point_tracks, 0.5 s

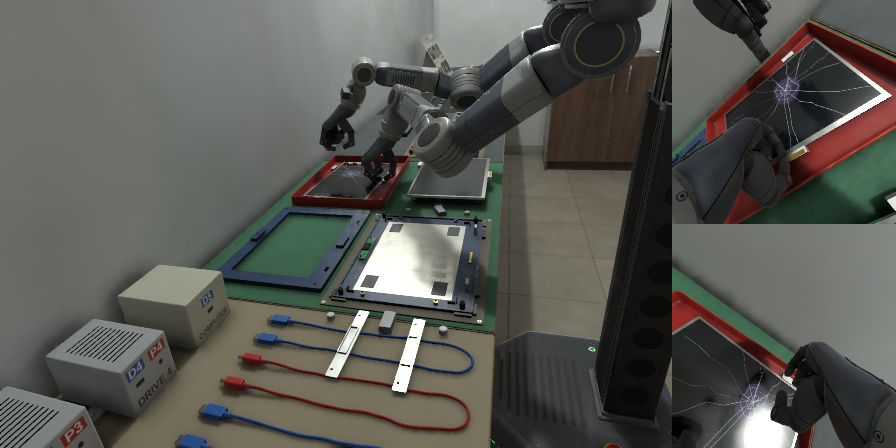R 14 -218 1331, 23 91 35, -91 7 40, 12, tips 17 28 106, 17 66 107, 7 43 74, -10 40 66, -21 39 60. L 134 -116 1245, 29 90 32, 89 -13 -43, 0, tips 16 -38 108, 19 -57 108, 7 -45 63, -10 -43 56, -22 -41 51. Base. Camera 444, -10 -90 -42
0: (330.4, 110.1, 1.289)
1: (344.5, 149.4, 1.324)
2: (334.7, 150.9, 1.337)
3: (0.017, 0.028, 0.106)
4: (0.017, 0.066, 0.107)
5: (0.007, 0.043, 0.074)
6: (-0.010, 0.040, 0.066)
7: (-0.021, 0.039, 0.060)
10: (371.8, 140.3, 1.207)
11: (386.4, 180.9, 1.241)
12: (379.6, 182.2, 1.249)
13: (0.016, -0.038, 0.108)
14: (0.019, -0.057, 0.108)
15: (0.007, -0.045, 0.063)
16: (-0.010, -0.043, 0.056)
17: (-0.022, -0.041, 0.051)
base: (0.000, 0.000, 0.000)

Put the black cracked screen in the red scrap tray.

0: (330.3, 110.2, 1.289)
1: (344.4, 149.4, 1.324)
2: (334.5, 150.9, 1.337)
5: (0.007, 0.044, 0.074)
10: (371.6, 141.7, 1.209)
11: (386.6, 182.1, 1.242)
12: (379.9, 183.4, 1.251)
13: (0.016, -0.037, 0.108)
14: (0.019, -0.059, 0.108)
16: (-0.011, -0.042, 0.057)
17: (-0.021, -0.041, 0.051)
